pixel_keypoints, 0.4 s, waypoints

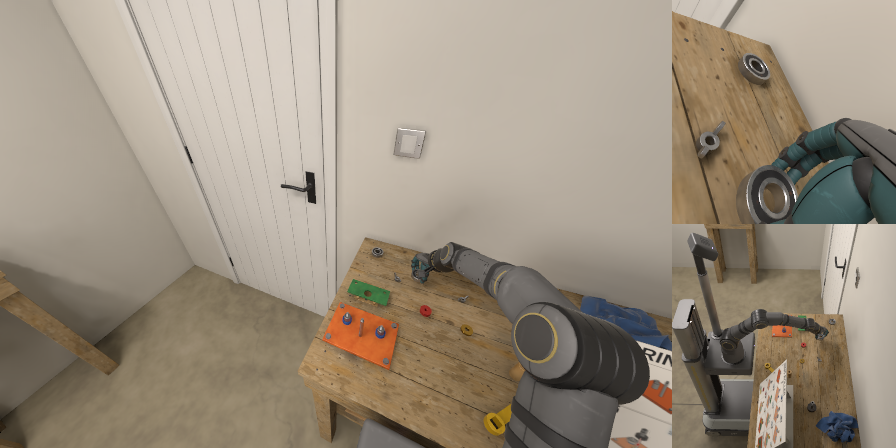R 283 171 764, 1 80 61, -12 -60 79, 40, tips 13 12 105, 20 65 105, 5 64 105. Base. Camera 644, 0 -80 -60

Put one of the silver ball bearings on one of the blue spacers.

R556555394555603414545587394t501520496i499488498m500489497 B500500500
